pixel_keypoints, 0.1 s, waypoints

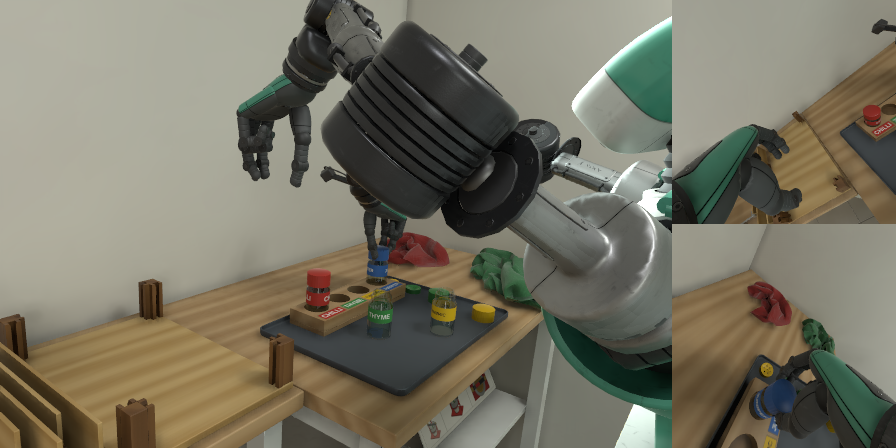R 96 59 1206, -4 97 23, 67 -14 73, 35, tips 4 20 123, 25 69 125, 7 71 125, -10 43 56, -22 42 51. L -80 -70 734, -6 97 23, 78 18 -60, 52, tips 15 -13 125, 24 -80 125, 6 -80 125, -10 -41 66, -21 -39 59. Base. Camera 449, 5 -97 -24

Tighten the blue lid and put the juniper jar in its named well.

R544465501536545506547539497t506528493i497487496m499486495r500500500l500500500 L444288500461428498422418502t500500500i500500500m500499500r500500500l501500500 B500500500
